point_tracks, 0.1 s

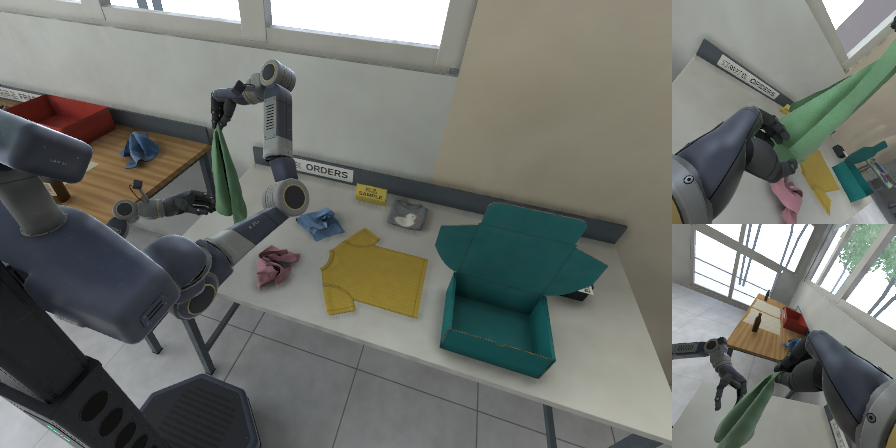R -331 -278 964, -45 70 56, -79 -60 12, 0, tips 14 40 126, 21 51 126, 3 50 126, -13 47 121, -28 49 110. L -411 -54 1107, 94 32 -9, -28 62 -73, 32, tips 15 -23 124, 21 -70 125, 4 -71 125, -13 -71 122, -28 -73 109. Base. Camera 923, 4 -75 -66
0: (228.7, 84.3, 0.897)
1: (219.6, 125.9, 0.963)
2: (214.2, 121.8, 0.965)
3: (0.014, 0.040, 0.126)
4: (0.021, 0.051, 0.126)
5: (0.003, 0.050, 0.126)
6: (-0.013, 0.047, 0.121)
7: (-0.028, 0.049, 0.110)
10: (173.9, 194.7, 1.119)
11: (202.9, 211.1, 1.088)
12: (211.8, 201.5, 1.127)
13: (0.015, -0.023, 0.124)
14: (0.021, -0.070, 0.125)
15: (0.004, -0.071, 0.125)
16: (-0.013, -0.071, 0.122)
17: (-0.028, -0.073, 0.109)
base: (0.000, 0.000, 0.000)

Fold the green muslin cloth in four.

0: (228.7, 84.2, 0.897)
1: (219.6, 125.9, 0.963)
2: (214.2, 121.8, 0.965)
3: (0.016, 0.054, 0.121)
4: (0.020, 0.043, 0.123)
5: (0.004, 0.046, 0.124)
6: (-0.013, 0.047, 0.122)
7: (-0.028, 0.050, 0.110)
10: (177.1, 195.4, 1.113)
11: (206.4, 211.8, 1.082)
12: (215.4, 202.0, 1.121)
14: (0.021, -0.070, 0.126)
17: (-0.028, -0.072, 0.109)
